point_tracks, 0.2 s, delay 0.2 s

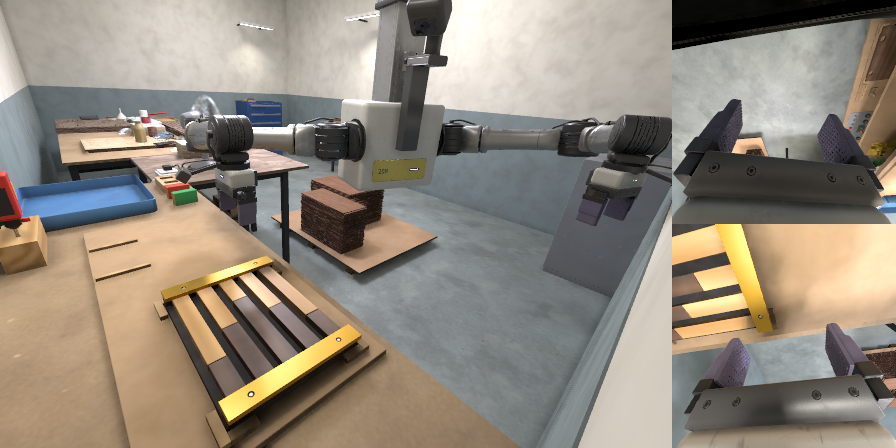R -228 -29 692, -6 91 41, -65 -34 68, 94. L 591 -19 667, -5 91 41, -92 12 -37, 94. Base. Camera 436, 5 -91 -41
0: (231.9, 158.4, 0.643)
1: (247.4, 218.6, 0.653)
2: (226.2, 203.1, 0.730)
10: (625.1, 160.4, 0.617)
11: (585.3, 217.1, 0.645)
12: (615.5, 211.6, 0.688)
base: (0.000, 0.000, 0.000)

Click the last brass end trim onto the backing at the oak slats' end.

0: (234.8, 157.2, 0.656)
1: (250.3, 216.2, 0.667)
2: (229.1, 201.2, 0.744)
10: (625.2, 160.4, 0.617)
11: (585.4, 217.1, 0.645)
12: (615.7, 211.6, 0.688)
